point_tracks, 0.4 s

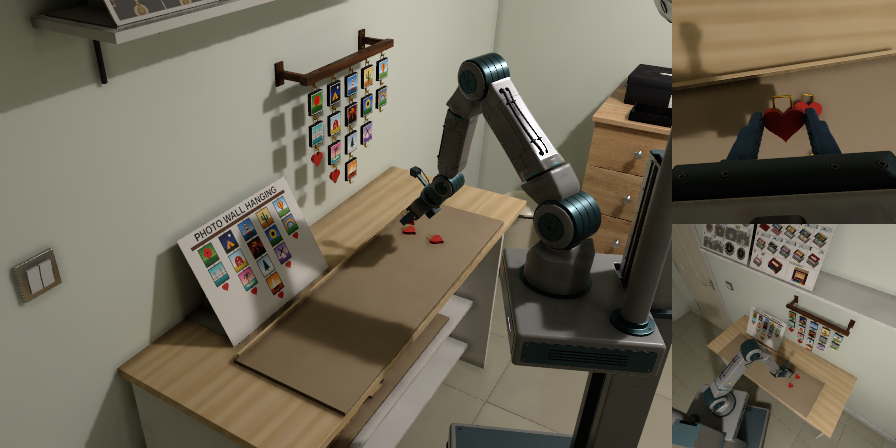R 225 -23 1936, -39 42 82, 65 -51 57, 45. Base. Camera 1061, -1 -86 -50
0: (428.4, 197.9, 1.838)
1: (402.2, 221.0, 1.918)
2: (414.7, 210.4, 1.955)
base: (0.000, 0.000, 0.000)

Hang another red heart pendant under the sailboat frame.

0: (406.4, 196.3, 1.930)
1: (369.6, 199.6, 1.987)
2: (379.4, 192.4, 2.026)
